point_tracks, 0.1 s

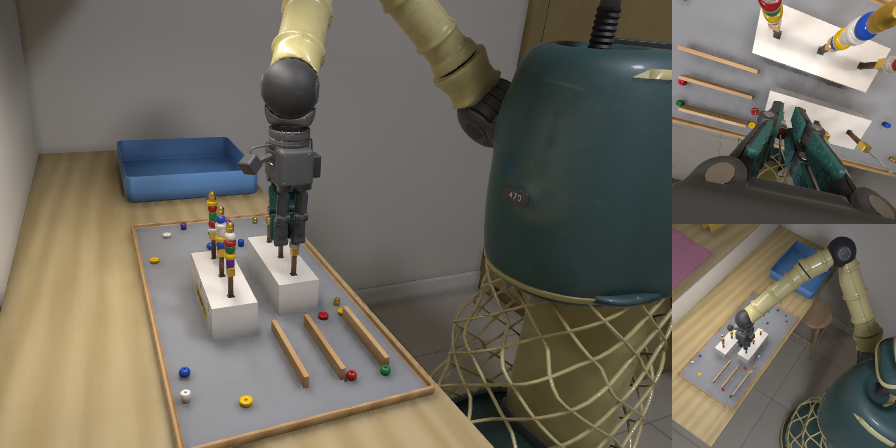R -80 12 886, -6 92 38, -40 -37 84, 13. Camera 499, 6 -92 -38
0: (287.8, 159.9, 0.840)
1: (289.4, 234.3, 0.872)
2: (282.8, 226.5, 0.900)

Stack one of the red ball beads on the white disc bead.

0: (287.3, 160.8, 0.841)
1: (290.6, 237.1, 0.866)
2: (281.0, 225.8, 0.907)
